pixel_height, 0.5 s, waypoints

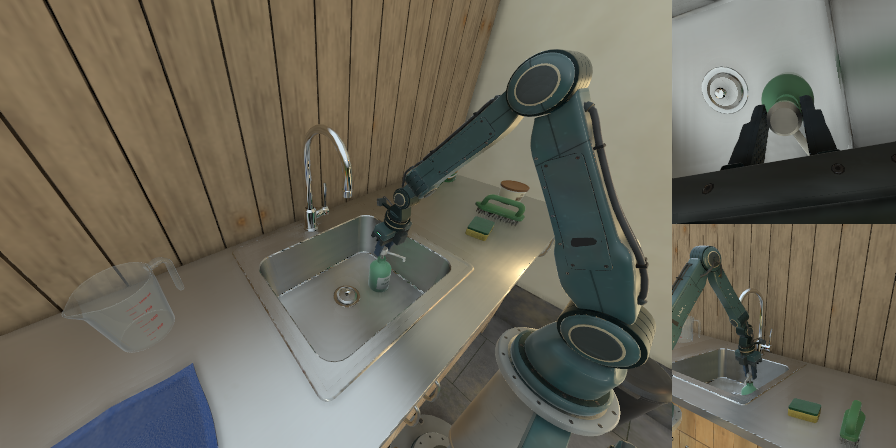R 149 482 566, -14 97 20, 82 0 58, 32. Camera 645, 0 56 83, 100 0 0

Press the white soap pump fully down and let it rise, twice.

R383244184495500496516
